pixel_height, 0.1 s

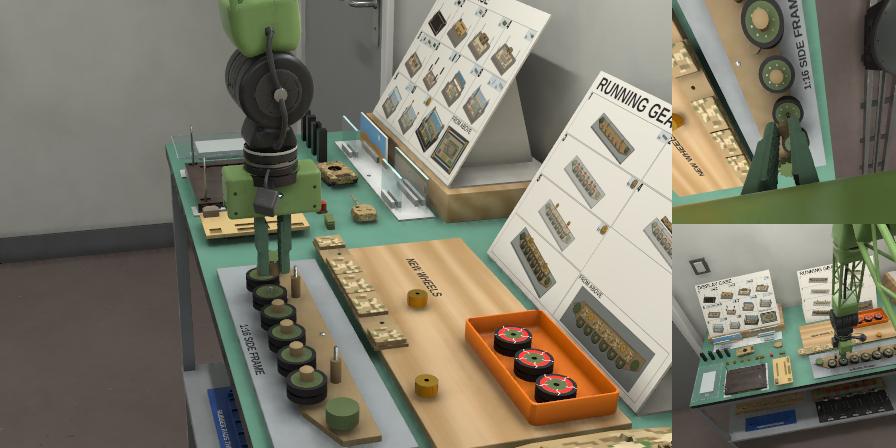R -75 517 1069, 0 100 0, -97 0 -25, 14. Base. Camera 580, 0 39 92, 100 0 0

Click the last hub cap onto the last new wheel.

R269282054500500500486 B500500500
